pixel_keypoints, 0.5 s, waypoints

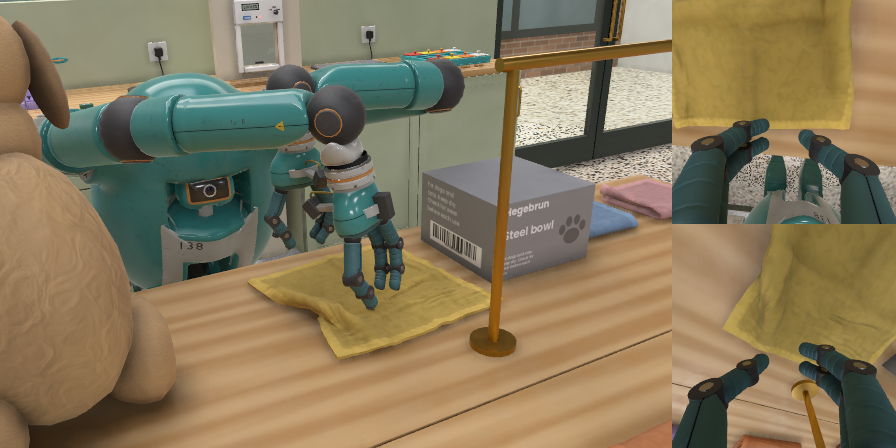R 56 84 828, 24 91 34, 48 -42 77, 32, tips 0 -25 146, 12 24 147, -12 24 147. L -52 19 1011, 6 92 40, -87 24 -42, 31, tips 0 25 146, 12 -24 147, -12 -24 146. Camera 463, -3 -93 -38

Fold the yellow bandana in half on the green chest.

R494500462487639480526618457t500500500i500501500m500500500 L418435464413551466445534470t500500500i500500500m500500500
